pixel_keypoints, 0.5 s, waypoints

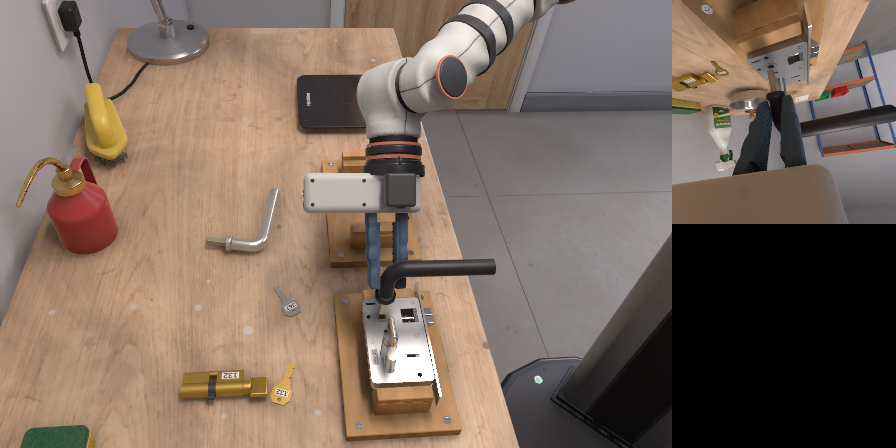R 66 60 629, 1 100 1, 100 -1 10, 17. Camera 616, 4 -68 -73

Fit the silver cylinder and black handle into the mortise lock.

R557429516548585511564585509
